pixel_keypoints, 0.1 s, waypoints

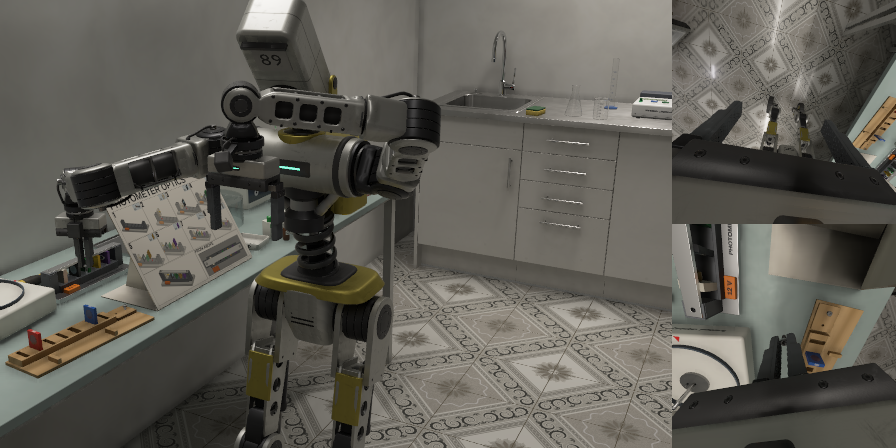R -615 93 1935, 0 95 32, 99 3 -11, 9. L -150 5 1310, 0 95 32, -89 -15 44, 110. Base. Camera 1639, 0 -95 -32

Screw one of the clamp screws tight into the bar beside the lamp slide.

R236482509237551507245551509 L407399500 B500500500
